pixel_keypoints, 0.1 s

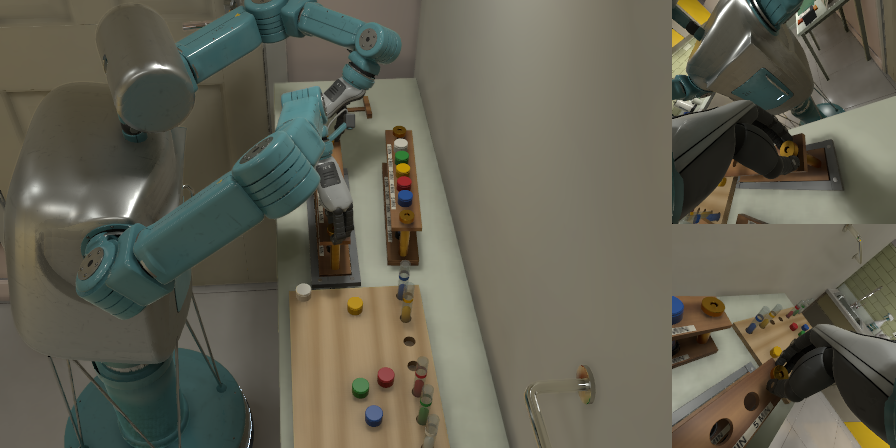R 0 7 1312, 0 70 72, 38 66 -64, 21, tips 17 29 124, 21 64 125, 4 65 125. L -17 -172 1484, 0 70 71, 85 -37 36, 21, tips 14 -29 124, 22 -65 125, 4 -65 125. Base. Camera 1066, 0 -70 -72

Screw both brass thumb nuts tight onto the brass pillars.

R498430500495498496500512503t499508497i499497499m500499499 L490299499496369498485375501t500495499i500506498m500502499 B500500500
